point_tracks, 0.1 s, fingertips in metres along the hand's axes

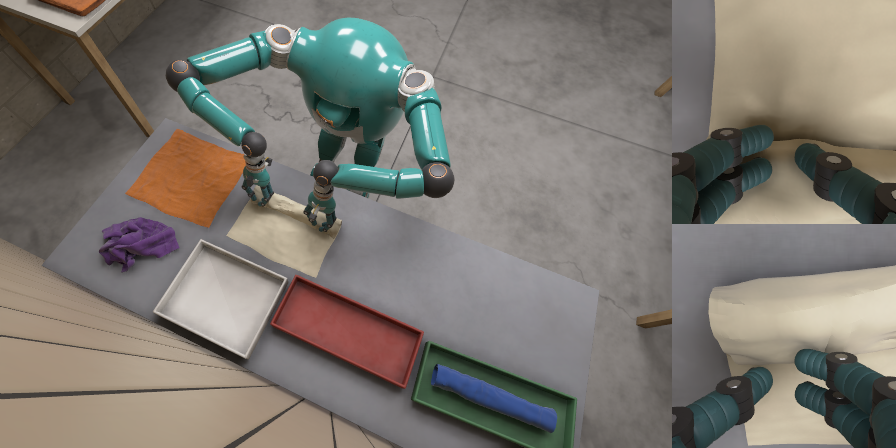R -267 -86 1201, -13 62 78, 91 38 -15, 13, tips 0 -16 146, 12 15 147, -12 14 146. L -58 0 1167, -13 61 78, -91 -39 16, 13, tips 0 16 145, 12 -15 147, -12 -15 147. Base. Camera 1116, 2 -42 -91
0: (255.2, 172.4, 1.107)
1: (252.8, 196.2, 1.203)
2: (261.3, 199.7, 1.198)
3 thumb: (0.000, -0.016, 0.146)
4 index: (0.012, 0.015, 0.147)
5 middle: (-0.012, 0.014, 0.146)
10: (321.1, 199.0, 1.073)
11: (313.2, 220.9, 1.169)
12: (322.2, 224.8, 1.164)
13 thumb: (0.000, 0.016, 0.145)
14 index: (0.012, -0.015, 0.147)
15 middle: (-0.012, -0.015, 0.147)
base: (0.000, 0.000, 0.000)

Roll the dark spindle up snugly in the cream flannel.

0: (255.5, 172.6, 1.110)
1: (252.7, 196.2, 1.206)
2: (261.7, 199.9, 1.201)
3 thumb: (0.000, -0.016, 0.145)
4 index: (0.012, 0.017, 0.148)
10: (321.2, 199.3, 1.075)
11: (313.2, 221.1, 1.171)
12: (322.4, 225.0, 1.166)
14 index: (0.012, -0.014, 0.147)
15 middle: (-0.012, -0.017, 0.147)
